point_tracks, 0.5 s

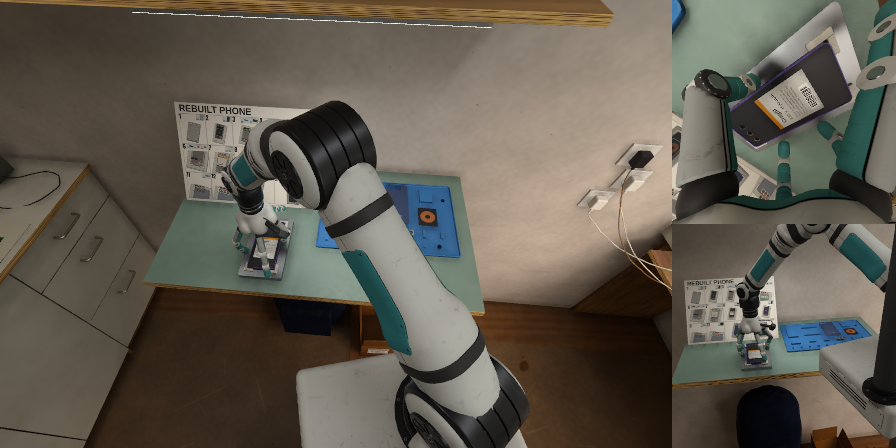R -204 46 936, 2 60 80, -100 -5 7, 93, tips 0 -54 147, 112 -36 130, 33 45 147, -32 44 146, -110 -36 132. Base. Camera 817, 0 -61 -80
0: (253.7, 212.7, 0.840)
1: (282.7, 240.3, 0.933)
2: (243.3, 238.0, 0.940)
3: (0.000, -0.054, 0.147)
4: (0.112, -0.036, 0.130)
5: (0.033, 0.045, 0.147)
6: (-0.032, 0.044, 0.146)
7: (-0.110, -0.036, 0.132)
base: (0.000, 0.000, 0.000)

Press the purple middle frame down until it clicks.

0: (254.3, 212.2, 0.840)
1: (277.5, 239.7, 0.934)
2: (249.0, 237.7, 0.939)
3: (0.000, -0.039, 0.147)
5: (0.022, 0.031, 0.147)
6: (-0.022, 0.030, 0.146)
7: (-0.113, -0.037, 0.129)
